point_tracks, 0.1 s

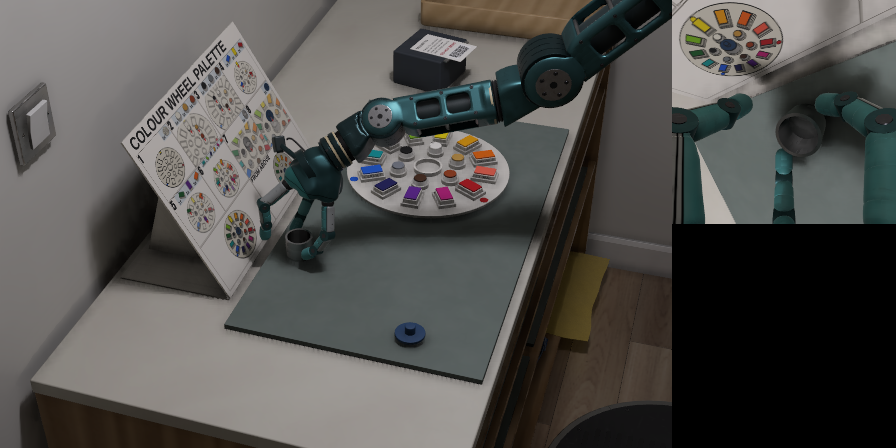R -74 19 1811, -37 82 45, 89 16 43, 66, tips 0 -41 152, 35 20 153, -36 21 152. Base. Camera 1121, -3 -81 -58
0: (316.0, 173.0, 1.757)
1: (265.1, 230.8, 1.792)
2: (313.0, 239.1, 1.829)
3: (0.000, -0.041, 0.152)
4: (0.035, 0.020, 0.153)
5: (-0.036, 0.021, 0.152)
base: (0.000, 0.000, 0.000)

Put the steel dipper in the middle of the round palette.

0: (316.1, 173.0, 1.757)
1: (267.0, 231.0, 1.794)
2: (311.4, 238.7, 1.828)
3: (0.000, -0.036, 0.152)
4: (0.031, 0.018, 0.153)
5: (-0.031, 0.018, 0.152)
